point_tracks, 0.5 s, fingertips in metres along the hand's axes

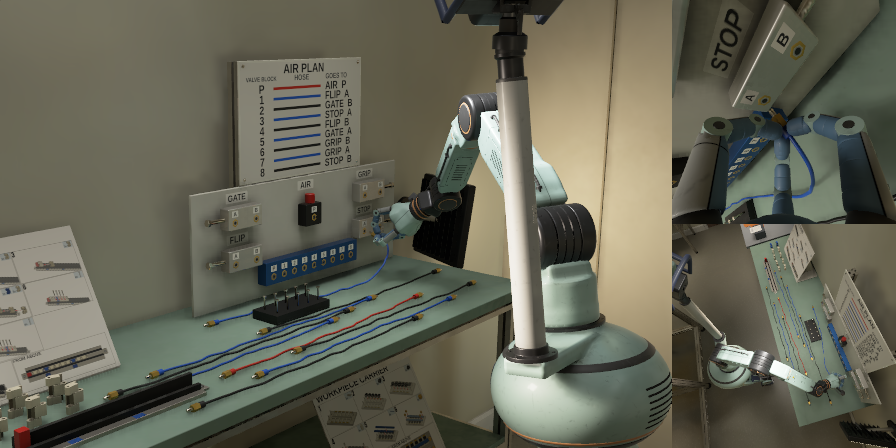R 110 35 2427, -67 46 58, 48 87 -13, 8, tips 0 -11 129, 12 5 132, -11 4 132. Base. Camera 659, 1 -98 -21
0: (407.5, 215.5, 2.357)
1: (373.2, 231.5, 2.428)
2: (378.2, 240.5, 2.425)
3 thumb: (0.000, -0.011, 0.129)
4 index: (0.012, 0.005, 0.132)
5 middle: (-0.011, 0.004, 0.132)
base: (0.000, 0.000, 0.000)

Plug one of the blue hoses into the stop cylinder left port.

0: (406.1, 216.7, 2.363)
1: (371.9, 233.4, 2.433)
2: (375.5, 239.8, 2.431)
3 thumb: (0.000, -0.011, 0.130)
4 index: (-0.002, 0.001, 0.122)
5 middle: (0.004, 0.003, 0.121)
